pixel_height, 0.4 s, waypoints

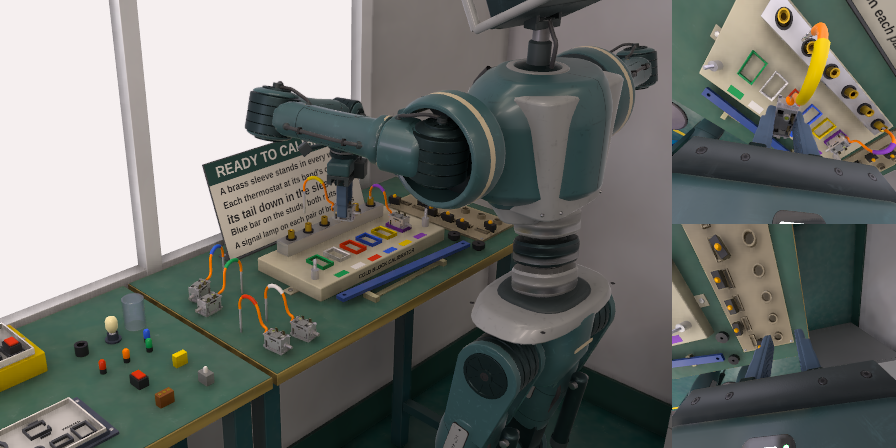R 371 722 1895, 0 100 1, 70 -1 71, 31. L 18 721 1640, -1 100 -1, 28 1 96, 24. Base. Camera 849, 0 42 91, 100 0 0

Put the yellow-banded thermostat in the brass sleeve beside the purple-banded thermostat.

R490165127500500500500 L382198116501554499491
